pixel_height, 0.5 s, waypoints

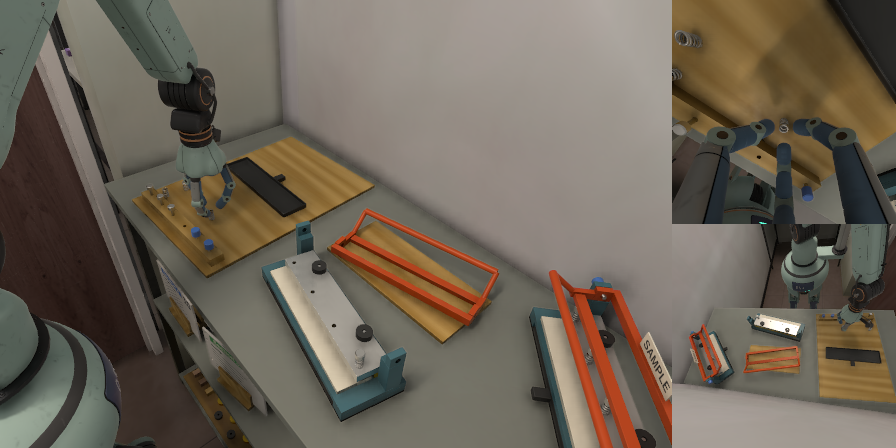R -250 568 758, 0 100 0, 80 0 -60, 26, tips 0 -21 146, 18 10 147, -18 11 147. Base. Camera 614, 2 63 78, 100 -3 0

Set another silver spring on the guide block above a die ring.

R209209032501500500500t500500500i500500500m500500500 B500500500
